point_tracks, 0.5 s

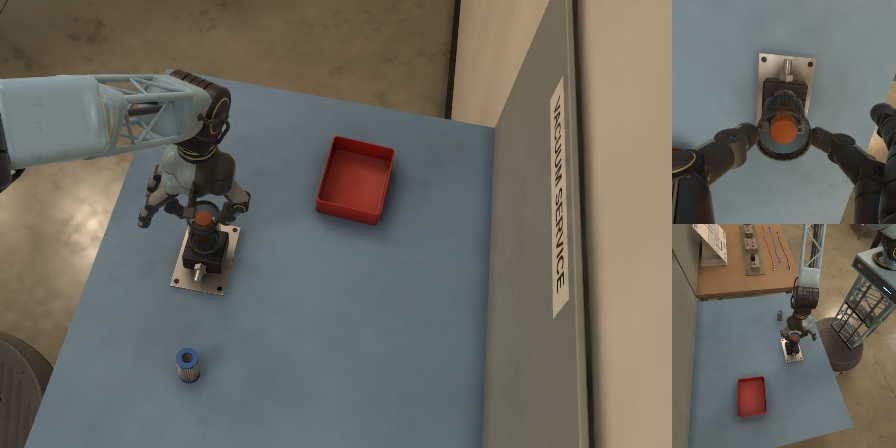R -229 -20 1306, -10 53 84, -99 -14 -3, 50, tips 0 -38 175, 30 94 176, 0 35 178, -30 94 176. Camera 2078, 10 -54 -84
0: (198.3, 170.1, 1.205)
1: (222.1, 214.2, 1.307)
2: (181.4, 208.5, 1.305)
3: (0.000, -0.038, 0.175)
4: (0.030, 0.094, 0.176)
5: (0.000, 0.035, 0.178)
6: (-0.030, 0.094, 0.176)

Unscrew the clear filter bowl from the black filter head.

0: (198.3, 169.0, 1.203)
1: (216.2, 202.1, 1.315)
2: (188.2, 219.1, 1.292)
3: (0.000, -0.039, 0.175)
5: (0.000, 0.035, 0.179)
